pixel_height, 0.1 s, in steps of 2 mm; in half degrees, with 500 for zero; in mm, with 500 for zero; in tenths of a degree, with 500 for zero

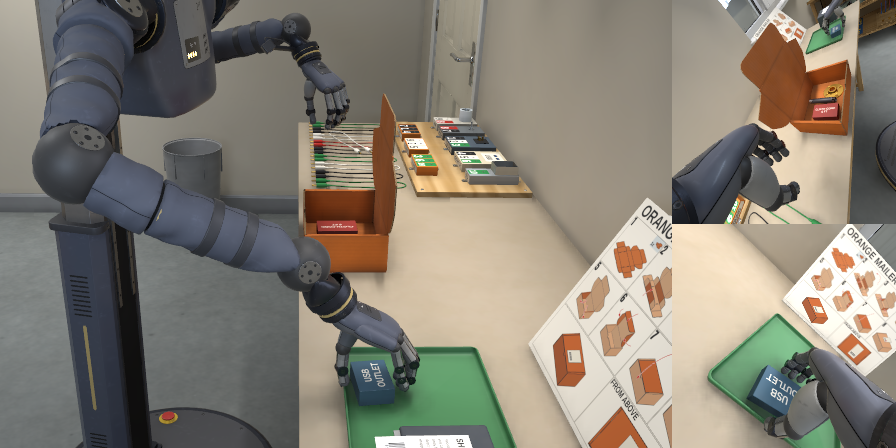R 69 635 915, 0 100 0, 99 0 15, 66, tips 15 6 125, 21 87 126, 4 88 126, -13 88 121, -27 86 110. L -22 468 1687, 0 100 1, -72 0 70, 38, tips 15 -20 124, 21 -74 125, 4 -74 125, -13 -74 122, -27 -76 109. Base. Camera 1505, 1 40 92, 100 -3 0

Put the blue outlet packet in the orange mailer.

R371375435500500500493t500504500i500496500m500496500r500494500l499501499 L320120519500500500499t500500500i500499500m500500500r500500500l500500500 B500500500
